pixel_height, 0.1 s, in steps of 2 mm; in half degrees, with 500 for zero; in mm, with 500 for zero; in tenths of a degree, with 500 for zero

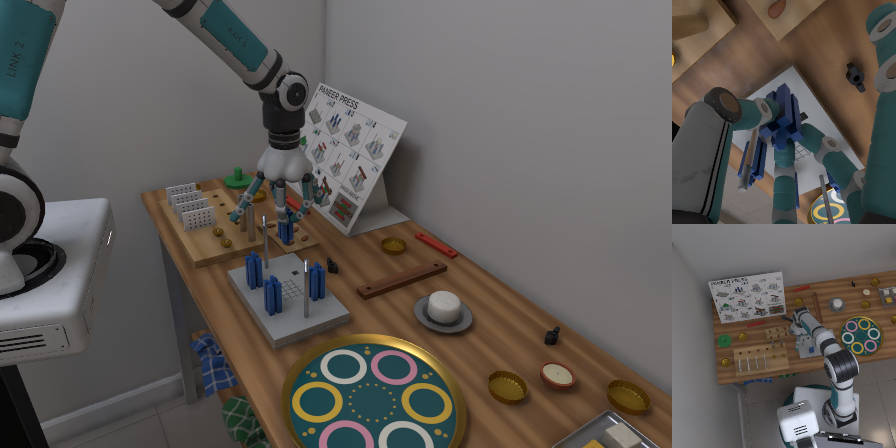R -87 465 867, 0 100 1, 51 1 -86, 21, tips 0 -20 146, 89 -29 145, 10 15 146, -10 15 146, -98 -32 141. Base. Camera 1416, 2 49 87, 100 -3 0

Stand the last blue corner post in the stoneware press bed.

R292228472499500500485t500512494i500500500m497490495r502491496l498499498 B500500500
